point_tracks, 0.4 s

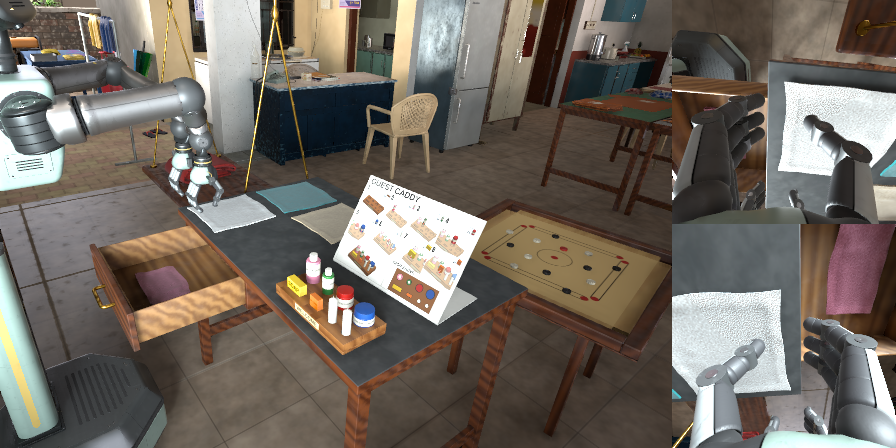R -460 -70 1598, -5 90 43, -80 23 -56, 45, tips 0 -32 145, 23 30 147, 0 31 147, -23 31 147. L -565 -136 1717, -5 90 44, 79 -24 57, 46, tips 0 33 145, 23 -30 147, 0 -31 146, -23 -31 147. Base. Camera 1565, 4 -89 -45
0: (202.9, 171.1, 1.546)
1: (214.2, 201.4, 1.616)
2: (196.7, 205.1, 1.580)
3: (0.000, -0.032, 0.145)
4: (0.023, 0.030, 0.147)
5: (0.000, 0.031, 0.147)
6: (-0.023, 0.031, 0.147)
10: (183.8, 157.2, 1.664)
11: (195.2, 185.7, 1.736)
12: (178.4, 189.0, 1.699)
13: (0.000, 0.033, 0.145)
14: (0.023, -0.030, 0.147)
15: (0.000, -0.031, 0.146)
16: (-0.023, -0.031, 0.147)
base: (0.000, 0.000, 0.000)

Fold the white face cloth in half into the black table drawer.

0: (221.2, 172.6, 1.578)
1: (231.4, 202.3, 1.648)
2: (214.7, 205.9, 1.612)
5: (0.000, 0.030, 0.147)
10: (201.3, 158.9, 1.697)
11: (211.8, 186.9, 1.769)
12: (195.5, 190.1, 1.732)
15: (0.000, -0.031, 0.147)
16: (-0.023, -0.030, 0.147)
